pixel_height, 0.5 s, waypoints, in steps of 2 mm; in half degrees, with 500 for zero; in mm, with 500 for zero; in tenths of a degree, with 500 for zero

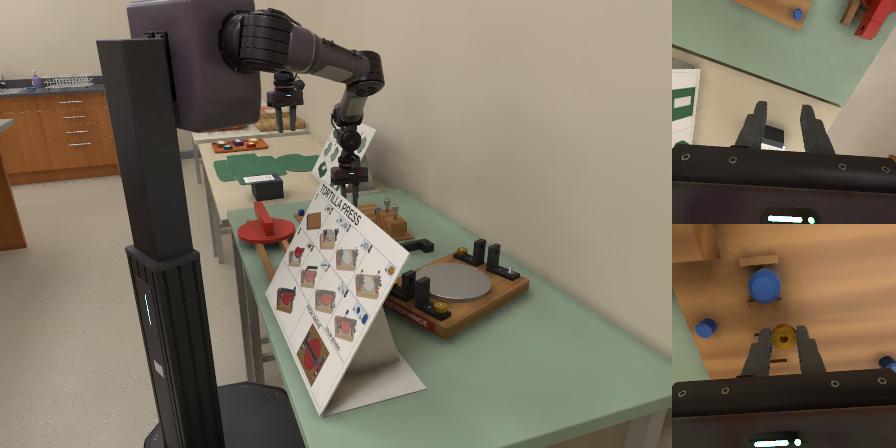R 32 521 1493, 0 100 0, -95 0 -30, 26. L -170 298 1623, -1 100 0, -83 -1 -56, 35. Base. Camera 1396, -1 37 93, 100 2 0

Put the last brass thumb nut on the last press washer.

R360181479500465500474 L286127549500500500500 B500500500
